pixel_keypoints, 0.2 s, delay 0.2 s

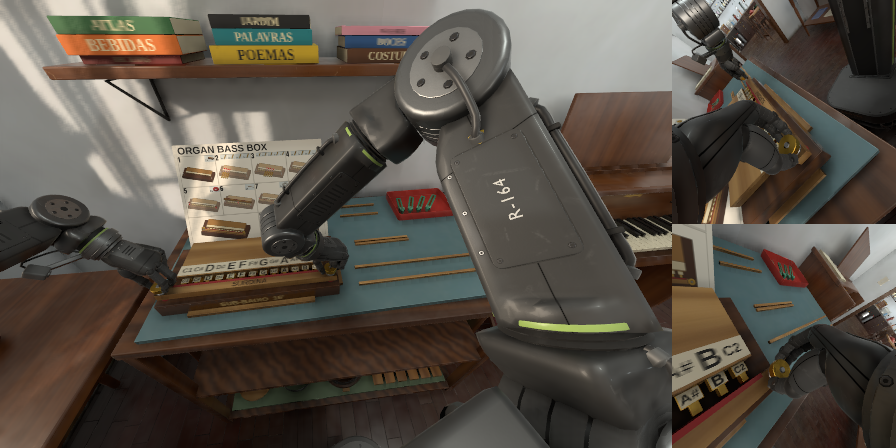R -14 103 534, 1 76 65, 84 -35 41, 22, tips 13 21 104, 20 55 105, 5 56 105, -9 36 47, -18 35 42. L -390 137 491, 1 76 65, -100 -1 3, 21, tips 11 -22 104, 19 -56 105, 4 -56 105, -8 -36 47, -18 -35 43. Base. Head -24 40. Camera 519, 0 -76 -65

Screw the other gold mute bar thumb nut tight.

R493507496492575477496552513t500497500i500503500m500503500r500500500l500500500 L289537494308602469334585520t500503500i500497500m500497500r500501500l501501501 B500500500 E501500
